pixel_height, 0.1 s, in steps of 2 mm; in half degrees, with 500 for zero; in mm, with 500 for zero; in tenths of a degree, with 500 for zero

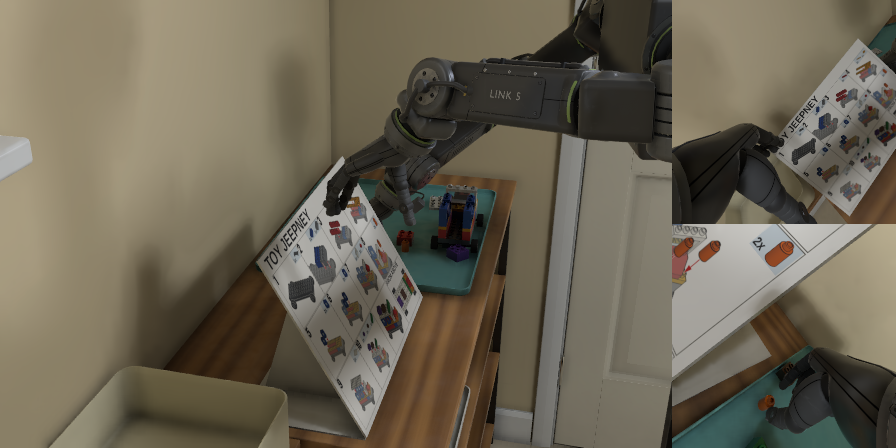R 43 745 1496, 0 100 0, -100 0 -8, 14, tips 13 20 105, 13 58 105, 5 37 63, -8 34 56, -18 32 50. L 44 451 1036, 0 100 0, 88 0 -48, 81, tips 13 10 103, 18 -89 104, 3 -90 105, -11 -90 102, -24 -88 86. Base. Camera 1570, 0 41 91, 100 1 0

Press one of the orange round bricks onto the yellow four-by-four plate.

R362258409t500500500i500500500m500500500r500500500l500500499 L373210559 B500500500
